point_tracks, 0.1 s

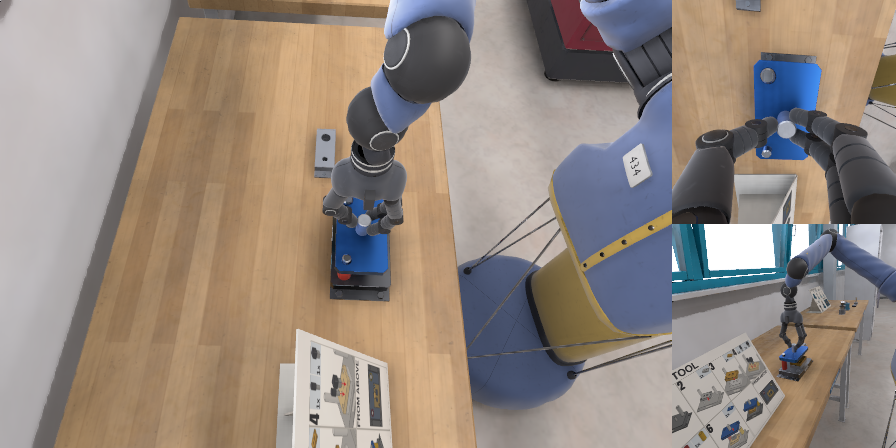R 47 -7 756, -2 46 89, 100 3 0, 14, tips 0 -19 175, 15 16 177, -15 18 178. Base. Camera 801, 4 -46 -89
0: (367.1, 181.6, 0.650)
1: (352.0, 218.5, 0.756)
2: (370.9, 219.1, 0.756)
3: (0.000, -0.019, 0.175)
4: (0.015, 0.016, 0.177)
5: (-0.015, 0.018, 0.178)
base: (0.000, 0.000, 0.000)

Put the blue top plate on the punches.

0: (367.0, 180.7, 0.648)
1: (350.5, 217.7, 0.755)
2: (372.2, 218.4, 0.755)
3: (0.000, -0.022, 0.175)
4: (0.015, 0.019, 0.177)
5: (-0.015, 0.021, 0.178)
